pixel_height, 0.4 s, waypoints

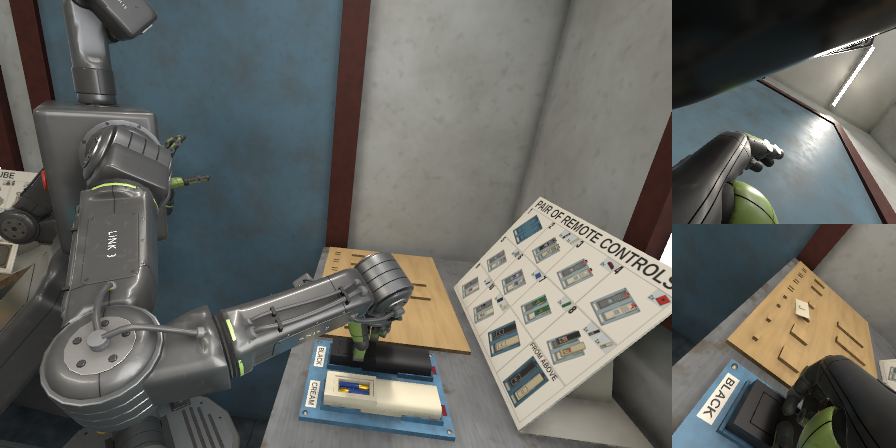R 70 408 497, 1 100 1, 9 -1 100, 0, tips 17 36 103, 19 59 106, 6 43 74, -10 40 66, -22 39 60. L -369 172 928, 82 -50 29, 50 86 6, 96, tips 15 12 123, 21 -106 124, 4 -106 125, -13 -107 122, -28 -104 102. Base. Camera 435, 3 33 94, 100 -8 0

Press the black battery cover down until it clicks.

R358345040499500502541t499475506i496527504m500500500r500500500l500500500 L194158264499500501500t500500500i500500500m500500500r500500500 B500501500
